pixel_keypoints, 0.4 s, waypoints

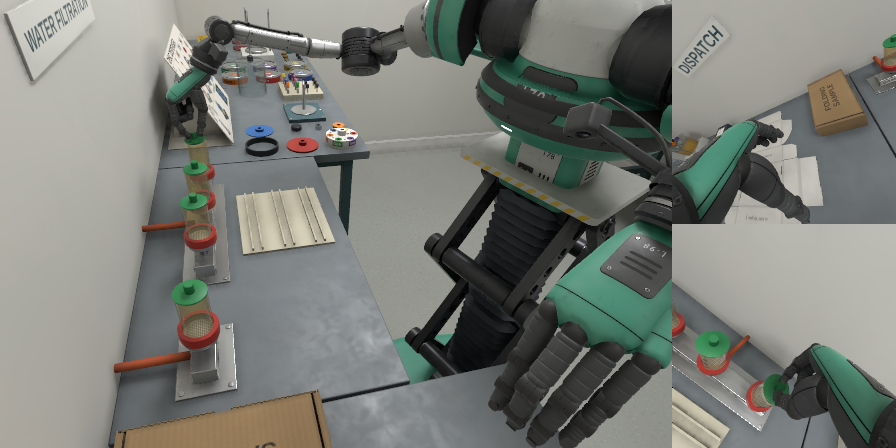R -319 -208 937, 9 83 55, -93 27 -25, 1, tips 16 37 124, 15 63 125, 7 44 68, -10 41 60, -22 40 55. L 180 120 348, -4 80 59, 82 -31 48, 96, tips 15 12 123, 21 -106 124, 4 -106 125, -13 -107 122, -28 -104 102. Camera 585, 3 -80 -60

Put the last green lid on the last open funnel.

R351286495363365502357366503t501503500i500497499m500500500r500500500l500500500 L775551500
